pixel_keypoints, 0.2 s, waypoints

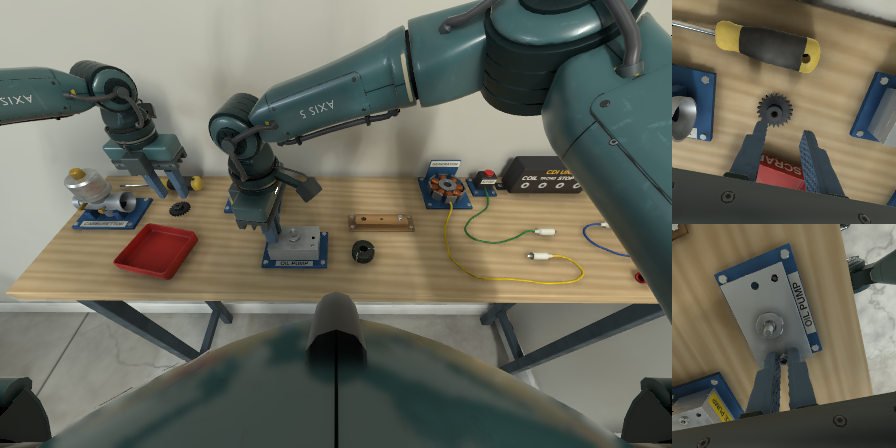R -115 15 482, 0 64 76, -13 76 -64, 10. L -341 -68 548, 1 65 76, 100 1 -1, 34. Base. Head 0 50. Camera 1336, 0 -64 -77

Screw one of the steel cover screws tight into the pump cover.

R423437503441507494434517511 L304374500 B500500500
